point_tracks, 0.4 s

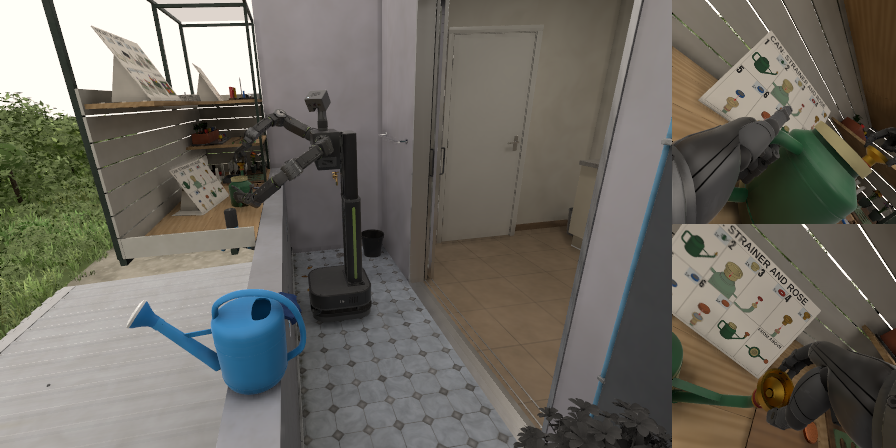R -626 -405 2257, 4 94 34, -99 0 12, 42, tips 8 12 104, 20 67 105, 5 66 105, -8 35 47, -18 35 43. L -571 -194 2058, -9 -35 93, 99 -7 8, 0, tips 57 -79 67, 19 -36 49, 4 -35 44, -10 -35 44, -24 -39 54. Base. Camera 594, -5 -94 -34
0: (237.3, 142.9, 2.215)
1: (244.5, 161.3, 2.253)
2: (235.4, 161.5, 2.260)
3: (0.008, 0.012, 0.104)
4: (0.020, 0.067, 0.105)
5: (0.005, 0.066, 0.105)
6: (-0.008, 0.035, 0.047)
7: (-0.018, 0.035, 0.043)
10: (236.5, 196.1, 1.946)
11: (241.6, 190.6, 2.059)
12: (238.3, 190.8, 2.057)
13: (0.057, -0.079, 0.067)
14: (0.019, -0.036, 0.049)
15: (0.004, -0.035, 0.044)
16: (-0.010, -0.035, 0.044)
17: (-0.024, -0.039, 0.054)
base: (0.000, 0.000, 0.000)

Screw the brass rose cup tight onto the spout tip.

0: (237.2, 143.0, 2.214)
1: (242.7, 161.7, 2.246)
2: (237.2, 161.5, 2.265)
3: (0.022, 0.050, 0.091)
4: (0.017, 0.047, 0.101)
5: (0.005, 0.049, 0.100)
10: (236.5, 196.2, 1.946)
11: (241.7, 190.8, 2.059)
12: (238.3, 191.0, 2.058)
13: (0.054, -0.081, 0.067)
14: (0.019, -0.038, 0.047)
15: (0.004, -0.038, 0.044)
16: (-0.010, -0.036, 0.042)
17: (-0.024, -0.039, 0.052)
